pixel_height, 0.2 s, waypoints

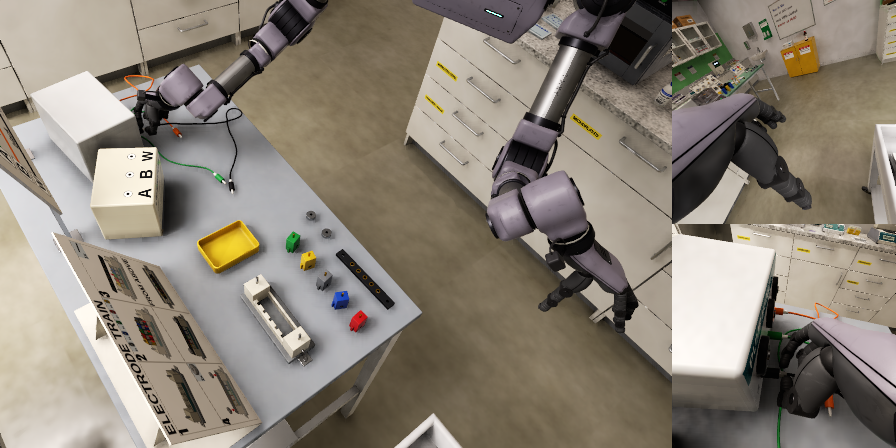R -382 961 943, -30 90 -31, -50 13 86, 2, tips 11 33 107, 22 56 109, 5 45 63, -12 43 56, -28 40 51. L 501 688 349, 8 96 -28, -95 15 26, 96, tips 15 12 123, 26 -105 124, 5 -106 125, -16 -106 122, -40 -102 103. Base. Camera 1012, 11 81 58, 99 -13 0

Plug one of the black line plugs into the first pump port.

R147124059500499500513t502492501i501511500m500499506r500498505l501498504 L581312324 B500500500
